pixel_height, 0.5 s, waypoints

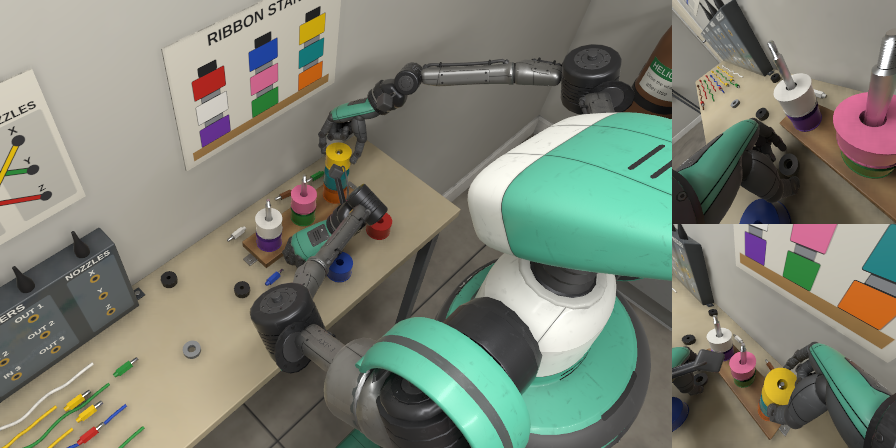R 68 926 891, -13 93 -35, -93 1 37, 34, tips 15 13 124, 15 80 125, 6 45 64, -10 42 58, -22 41 52. L 2 1061 711, -7 98 16, 92 0 40, 27, tips 15 -17 124, 15 -75 125, 6 -43 74, -10 -40 66, -21 -39 59. Base. Camera 1081, 5 80 60, 100 -7 0

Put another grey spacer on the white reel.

R338157142500500500485t501507499i501492499m500500500r500499501l500500500 L303258012500500500498t500499500i499500500m500500500r500500501l500500501 B500500500
